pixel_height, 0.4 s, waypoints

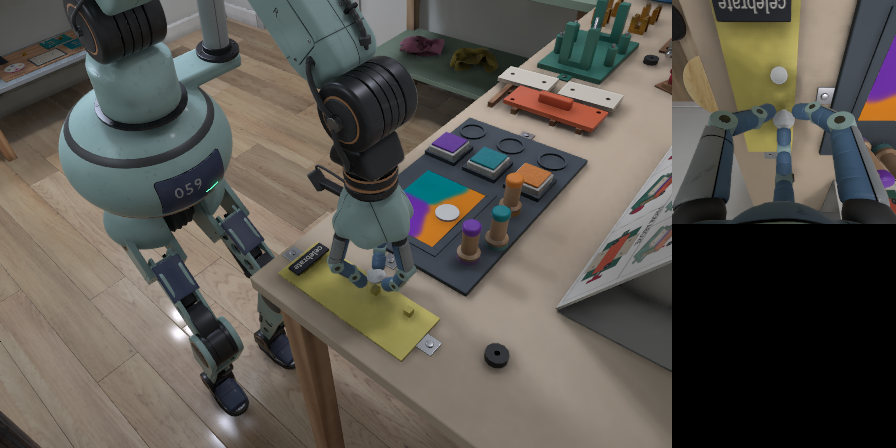R 8 514 444, 0 100 0, 96 0 29, 23, tips 0 -20 146, 17 10 146, -17 10 146. Base. Camera 541, -6 69 73, 100 9 0

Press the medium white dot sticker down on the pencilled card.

R375267037500500500499t500500501i500500501m500500501 B499500500
